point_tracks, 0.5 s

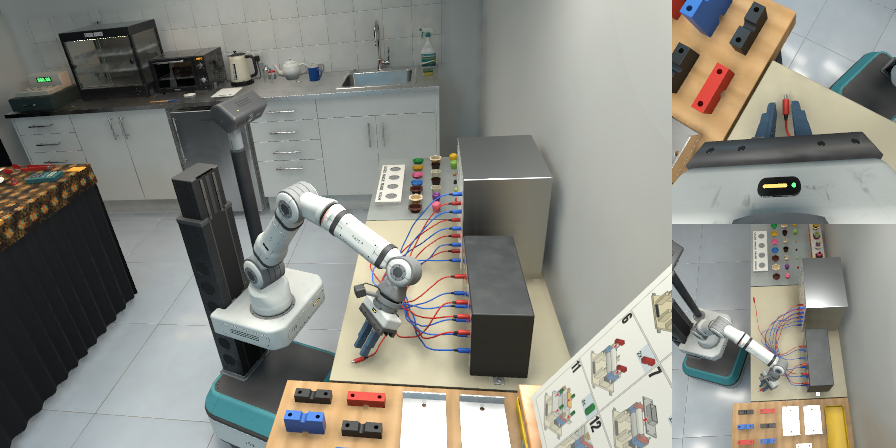R 65 307 1207, -44 87 24, -39 -42 82, 21. Base. Camera 909, -11 -87 -49
0: (383.4, 306.3, 1.179)
1: (364.9, 351.5, 1.190)
2: (357.7, 341.1, 1.224)
base: (0.000, 0.000, 0.000)

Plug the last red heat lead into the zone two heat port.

0: (384.1, 309.2, 1.178)
1: (364.7, 353.6, 1.192)
2: (358.2, 342.9, 1.226)
